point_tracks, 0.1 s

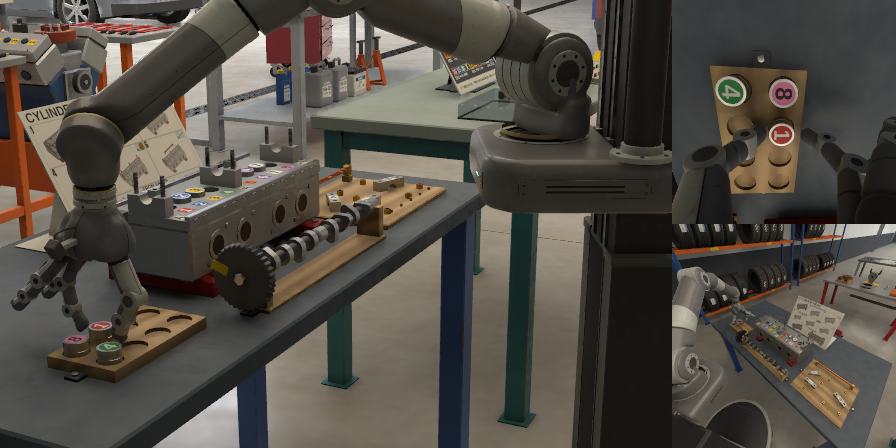R -344 141 1529, -3 95 31, -89 -17 43, 46, tips 0 -36 176, 30 124 157, 0 33 178, -30 123 159. Base. Camera 614, -1 -96 -29
0: (95.5, 241.6, 1.492)
1: (116.5, 324.6, 1.514)
2: (80.6, 315.0, 1.543)
3: (0.000, -0.036, 0.176)
4: (0.030, 0.124, 0.157)
5: (0.000, 0.033, 0.178)
6: (-0.030, 0.123, 0.159)
base: (0.000, 0.000, 0.000)

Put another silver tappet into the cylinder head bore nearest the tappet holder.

0: (96.1, 241.5, 1.492)
1: (116.9, 324.5, 1.515)
2: (81.0, 314.9, 1.543)
4: (0.030, 0.125, 0.157)
6: (-0.030, 0.125, 0.157)
